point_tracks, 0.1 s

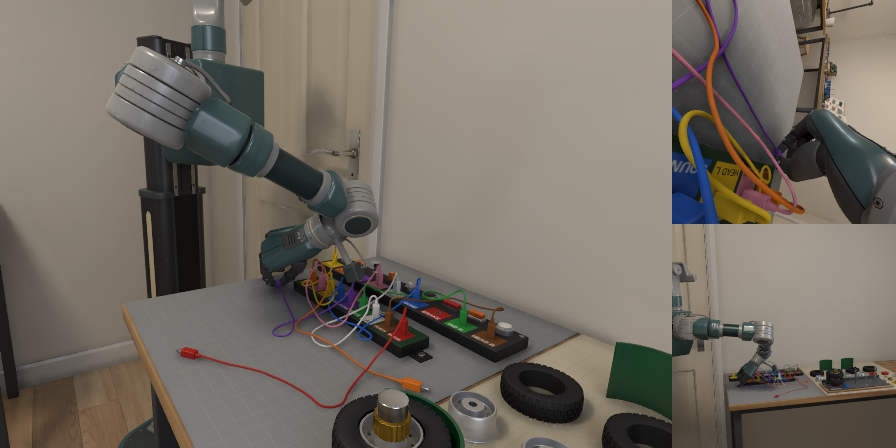R -108 106 793, -21 59 78, -96 4 -29, 0, tips 15 37 124, 16 57 126, 7 44 66, -10 40 59, -21 40 53. Base. Camera 293, 3 -98 -21
0: (285.4, 244.8, 0.699)
1: (282.9, 279.3, 0.795)
2: (272.3, 280.2, 0.790)
3: (0.015, 0.037, 0.124)
4: (0.016, 0.057, 0.126)
5: (0.007, 0.044, 0.066)
6: (-0.010, 0.040, 0.059)
7: (-0.021, 0.040, 0.053)
base: (0.000, 0.000, 0.000)

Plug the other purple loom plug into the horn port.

0: (286.2, 226.7, 0.695)
1: (283.6, 265.3, 0.790)
2: (272.9, 266.0, 0.784)
3: (0.016, 0.051, 0.120)
4: (0.018, 0.043, 0.121)
5: (0.007, 0.044, 0.064)
6: (-0.010, 0.041, 0.057)
7: (-0.021, 0.040, 0.052)
